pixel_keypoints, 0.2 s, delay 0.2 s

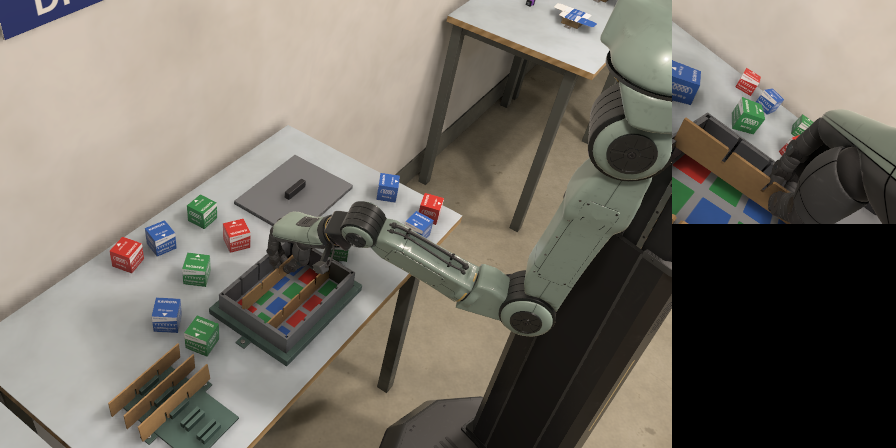R -110 85 1508, -23 63 74, -78 -58 25, 0, tips 20 46 148, 31 63 149, 8 63 149, -13 52 67. Base. Camera 1189, 9 -72 -69

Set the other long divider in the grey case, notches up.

R457526519452582517443572518t500499500i500501500m500501500r500500500
